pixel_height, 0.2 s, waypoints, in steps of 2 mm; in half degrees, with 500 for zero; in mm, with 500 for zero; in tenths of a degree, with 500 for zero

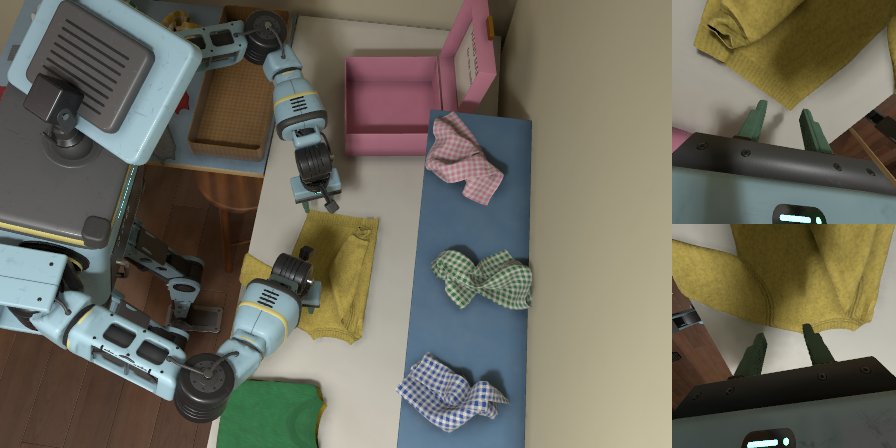R -100 1542 542, 0 100 1, 100 0 -8, 51. L -56 1541 807, 2 100 0, -97 2 -25, 46. Base. Camera 2399, -1 90 44, 100 1 0

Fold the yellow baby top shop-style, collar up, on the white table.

R291305423500499500500 L312205424500517500500 B500500500
